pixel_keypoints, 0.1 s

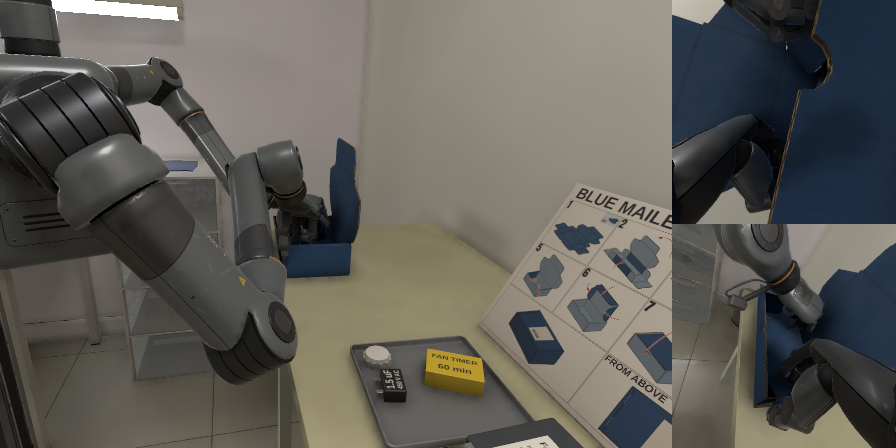R -95 53 894, -8 97 23, 35 -19 92, 44, tips 17 16 123, 26 77 125, 6 78 124, -13 41 74. L -41 16 1095, 39 59 71, -91 13 39, 0, tips 10 -36 107, 24 -47 107, 6 -45 64, -14 -43 57. Base. Camera 407, 4 -95 -32

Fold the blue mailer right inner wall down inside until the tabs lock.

R463439483455527490465516485t500500500i500500500m500498500r500499495 L464468503480510503487509503t510481490i499518483m500500500r500500500 B500500500
